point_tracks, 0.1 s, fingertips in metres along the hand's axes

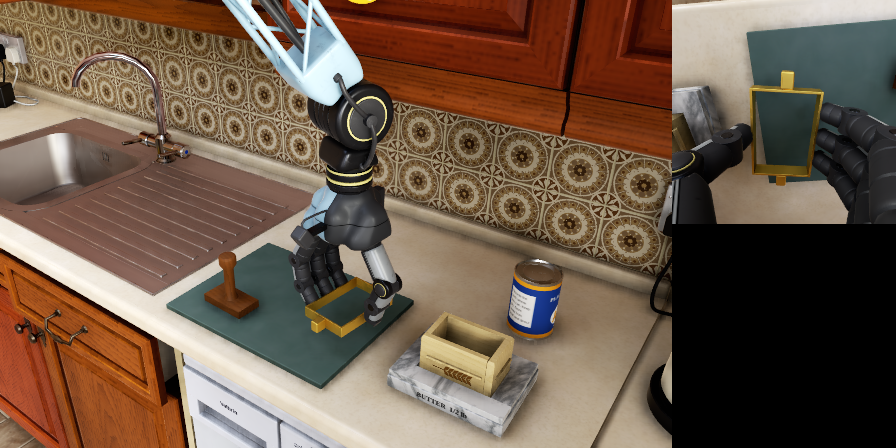R 18 104 914, 1 88 48, -72 -33 61, 66, tips 0 -46 176, 30 44 178, 0 44 178, -30 44 178. Camera 1428, 0 -88 -48
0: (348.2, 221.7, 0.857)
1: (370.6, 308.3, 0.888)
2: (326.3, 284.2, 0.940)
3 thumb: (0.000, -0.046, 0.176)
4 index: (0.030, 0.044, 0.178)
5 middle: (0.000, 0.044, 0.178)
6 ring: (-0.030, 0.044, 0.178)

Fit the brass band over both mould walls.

0: (359.4, 203.0, 0.835)
1: (373.0, 292.9, 0.865)
2: (344.5, 268.8, 0.918)
3 thumb: (0.000, -0.023, 0.171)
4 index: (0.030, 0.031, 0.176)
5 middle: (0.000, 0.031, 0.176)
6 ring: (-0.030, 0.031, 0.176)
